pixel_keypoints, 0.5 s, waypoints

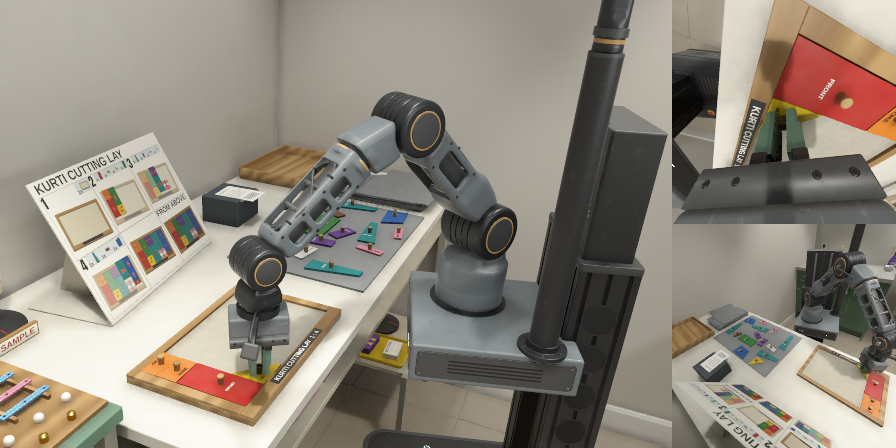R -129 233 1006, -4 92 40, -98 4 -18, 10. Base. Camera 651, 5 -92 -39

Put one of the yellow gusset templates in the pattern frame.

R422614501436706502410709499 B500500499
